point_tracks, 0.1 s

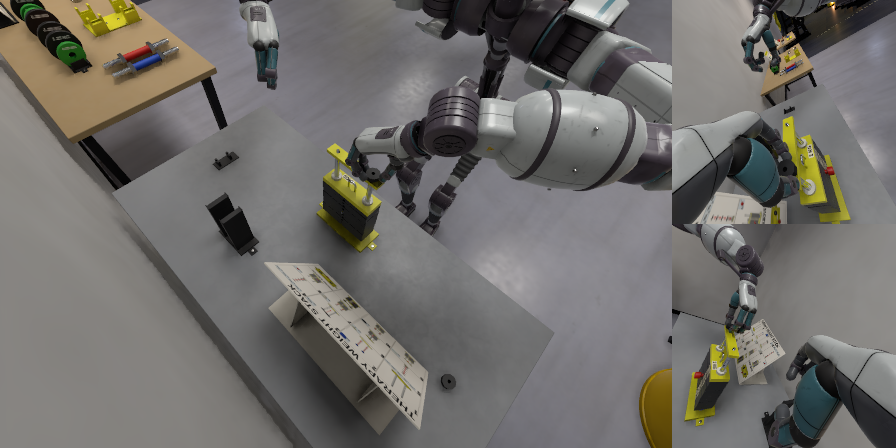R -157 -343 759, 0 74 67, 13 67 -73, 27, tips 24 26 134, 25 91 135, 9 55 93. L 87 -117 718, -3 50 87, 88 42 -21, 23, tips 29 -35 153, 33 -81 155, 8 -76 153. Base. Camera 881, 3 -50 -87
0: (264.0, 27.6, 0.678)
1: (271.7, 81.2, 0.776)
2: (271.2, 87.6, 0.742)
3: (0.024, 0.026, 0.134)
4: (0.025, 0.091, 0.135)
5: (0.009, 0.055, 0.093)
10: (380.2, 134.8, 0.614)
11: (380.4, 176.6, 0.713)
12: (363.8, 169.5, 0.722)
13: (0.029, -0.035, 0.153)
14: (0.033, -0.081, 0.155)
15: (0.008, -0.076, 0.153)
base: (0.000, 0.000, 0.000)

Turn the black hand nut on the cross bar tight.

0: (264.1, 27.2, 0.678)
1: (271.8, 80.9, 0.776)
2: (271.3, 87.2, 0.742)
3: (0.024, 0.025, 0.134)
5: (0.009, 0.055, 0.092)
10: (380.0, 133.3, 0.616)
11: (377.5, 174.7, 0.716)
12: (367.4, 168.9, 0.724)
13: (0.020, -0.066, 0.141)
14: (0.031, -0.064, 0.150)
15: (0.008, -0.065, 0.148)
